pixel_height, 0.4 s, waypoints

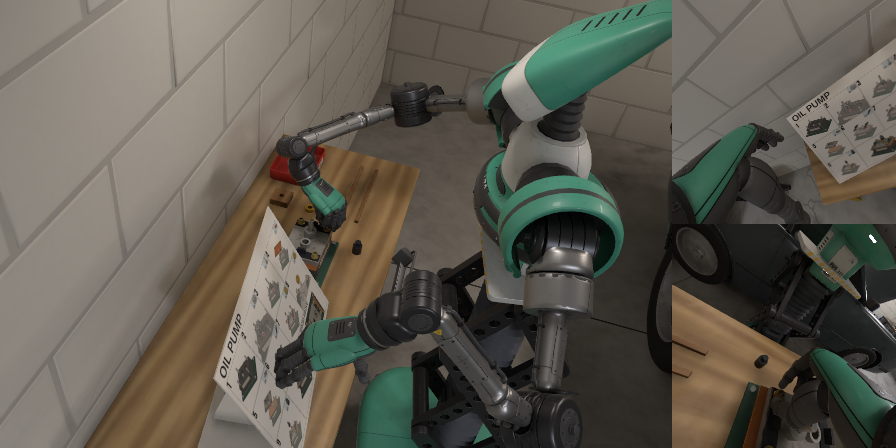R 92 1046 1155, 0 100 -1, 89 -1 -45, 5, tips 17 33 124, 16 63 125, 6 43 71, -10 40 63, -21 39 57. L 67 790 554, 0 100 0, 100 0 -9, 96, tips 15 12 123, 21 -106 124, 4 -106 125, -13 -107 122, -28 -104 102. Base. Camera 1132, 7 67 74, 99 -11 0

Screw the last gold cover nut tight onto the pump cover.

R327224086500506500495t500513496i501487497m500500498r500500498l501501499 L324371342 B500500500
